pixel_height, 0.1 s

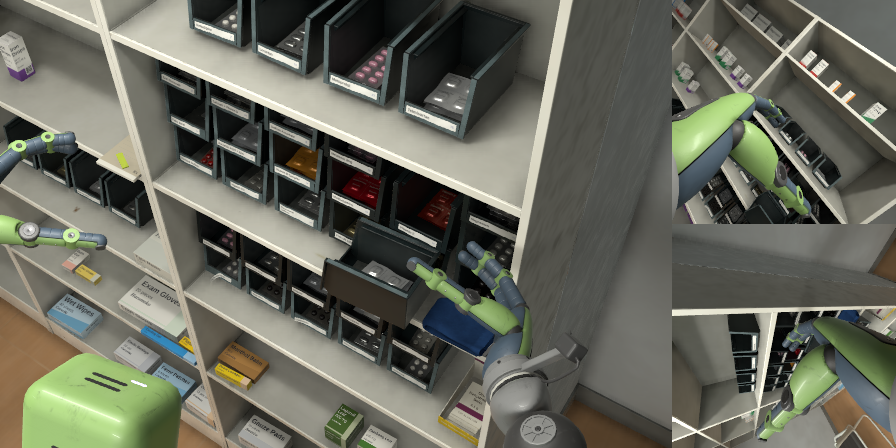R 98 720 601, -61 -21 76, 54 59 60, 118, tips 15 -28 141, 23 110 144, 6 110 144. L -303 622 630, 90 12 42, 39 21 -90, 118, tips 15 27 141, 23 -110 144, 6 -110 144. Camera 1086, -3 74 68, 100 4 0

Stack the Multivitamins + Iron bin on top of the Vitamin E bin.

R404252336492512517500t500500500 L078191464
